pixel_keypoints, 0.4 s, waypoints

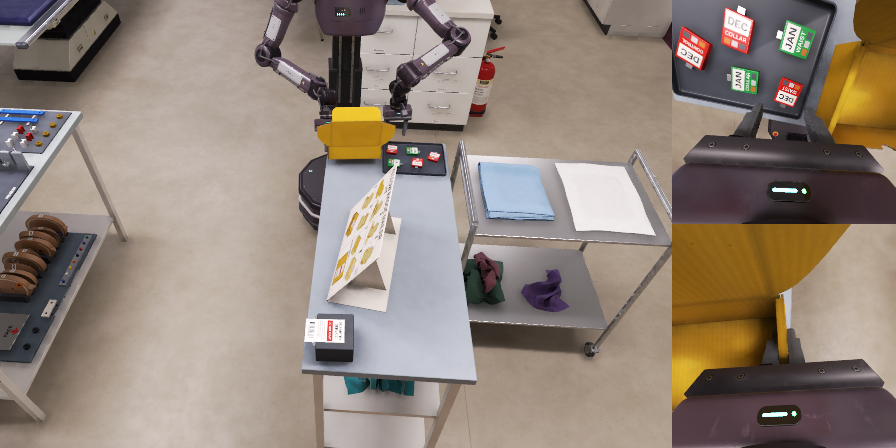R -31 -308 2068, 2 99 12, -100 2 -4, 9. L 247 -379 2089, 0 72 69, -100 5 -6, 60. Base. Camera 2181, 1 -68 -73

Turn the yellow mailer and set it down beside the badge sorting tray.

R491343500493387500489387500 L560325500548363500567362500 B496539453
